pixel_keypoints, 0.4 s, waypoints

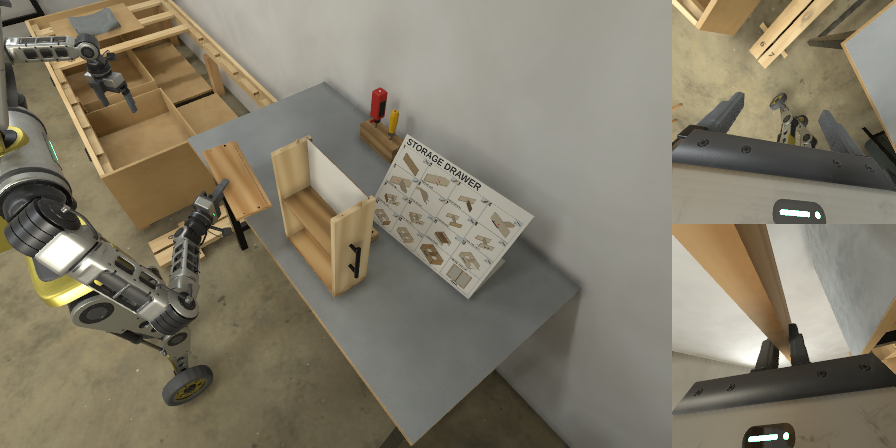R -349 -124 1178, 39 -80 45, -15 43 89, 15. L -755 -413 1304, 0 60 80, 95 24 -18, 105. Base. Camera 1001, 0 -60 -80

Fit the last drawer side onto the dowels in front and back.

R364456416391406400392408392 L267275500 B500500500
